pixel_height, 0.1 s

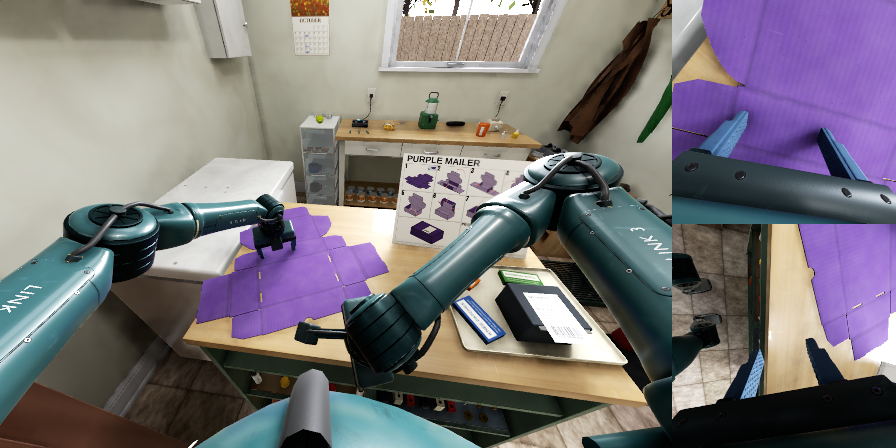R 36 431 186, -6 94 34, -18 -35 92, 55. L -190 524 515, -10 96 25, 93 0 36, 90. Base. Camera 541, 0 63 78, 100 0 0

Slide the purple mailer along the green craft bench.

R354342110 L279256009495504498500 B500500500
